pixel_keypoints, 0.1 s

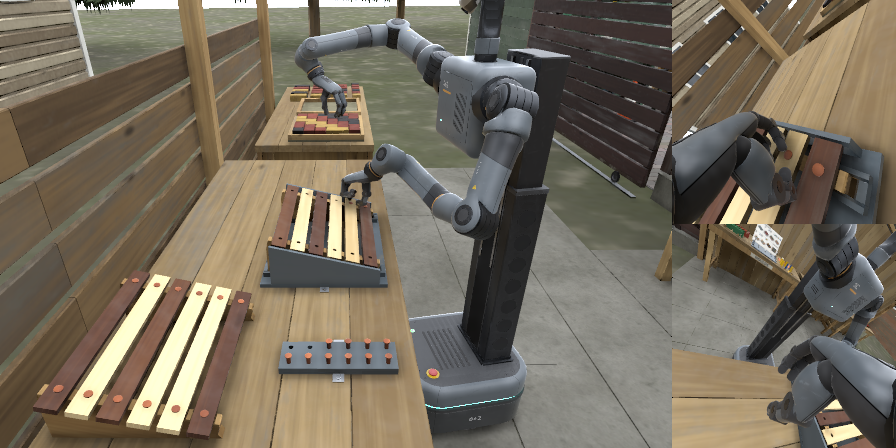R -10 -423 1678, 1 89 46, 87 22 -44, 43, tips 17 17 124, 26 77 125, 6 76 125, -15 77 121. L 55 -70 1483, -17 89 42, 79 38 -48, 12, tips 17 -27 108, 26 -67 109, 6 -44 73, -13 -40 65. Base. Camera 702, -1 -88 -47

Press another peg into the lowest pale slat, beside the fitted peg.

R496282500t500500500i500500500r500500500 L521419501518471502513468499t500500500i500501500m500500502r500500500 B500500500
